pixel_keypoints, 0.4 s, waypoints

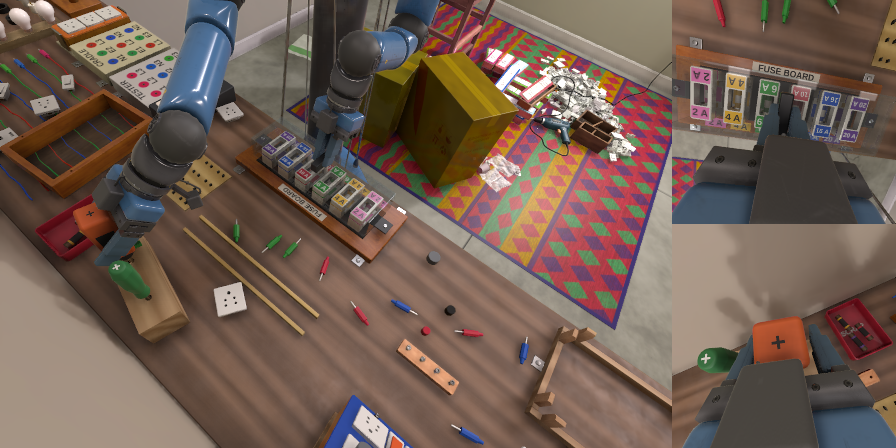R -381 27 545, -69 68 25, -58 -72 37, 68. L -28 -148 749, -31 70 64, -78 -58 26, 18. Base. Camera 1529, 11 -52 -85

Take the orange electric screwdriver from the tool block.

R304445500269540514259507487 L504324498483395495490402501 B500501500
